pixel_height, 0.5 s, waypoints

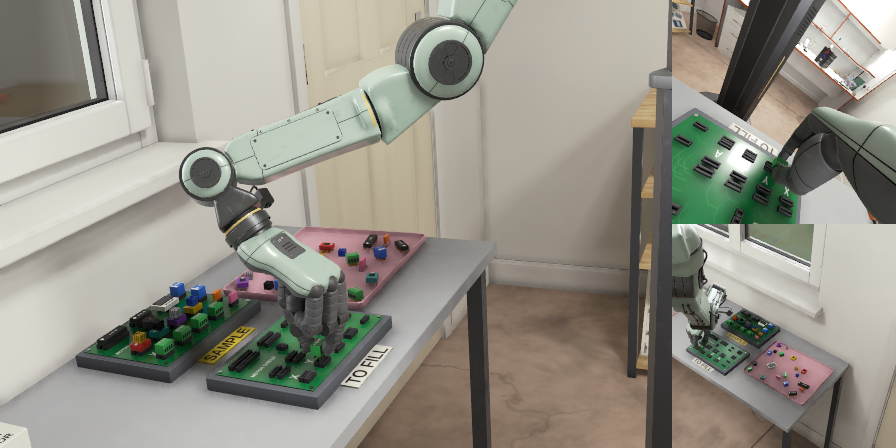R -70 517 1051, 3 100 -2, 86 -4 -50, 1, tips 20 42 148, 22 71 149, 8 53 76, -13 51 68. Camera 576, -3 32 95, 100 9 0

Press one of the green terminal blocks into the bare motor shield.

R319342054499502499499t501510497i502491497m500500500r500500500
